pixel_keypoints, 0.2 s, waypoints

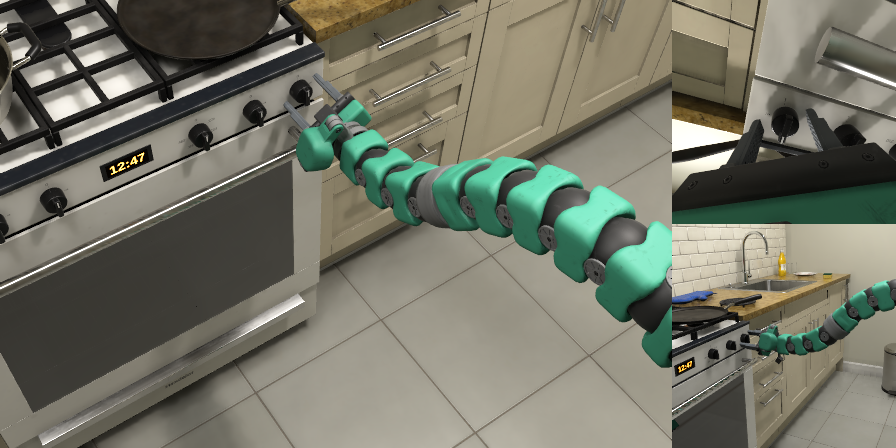R -54 -227 1511, -57 -65 50, -73 68 7, 60. Camera 1870, 3 -63 -78

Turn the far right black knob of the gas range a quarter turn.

R507366501483281501451328501
